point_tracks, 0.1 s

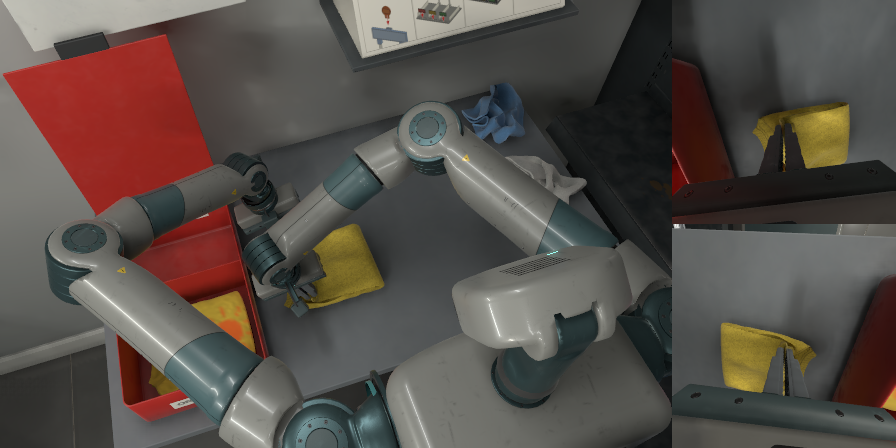R -58 143 1191, 22 32 92, -92 39 9, 4. L -97 42 1260, 29 52 80, 91 -40 -7, 5. Base. Camera 1126, -6 -55 -83
0: (291.3, 277.2, 1.080)
1: (313.1, 288.3, 1.190)
2: (302.8, 292.6, 1.192)
10: (271.4, 213.1, 1.164)
11: (296.7, 239.4, 1.259)
12: (286.7, 243.8, 1.261)
base: (0.000, 0.000, 0.000)

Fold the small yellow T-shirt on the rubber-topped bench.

0: (289.2, 279.8, 1.086)
1: (311.2, 290.6, 1.195)
2: (301.6, 294.6, 1.198)
10: (269.5, 216.0, 1.170)
11: (294.5, 242.2, 1.266)
12: (286.5, 245.8, 1.267)
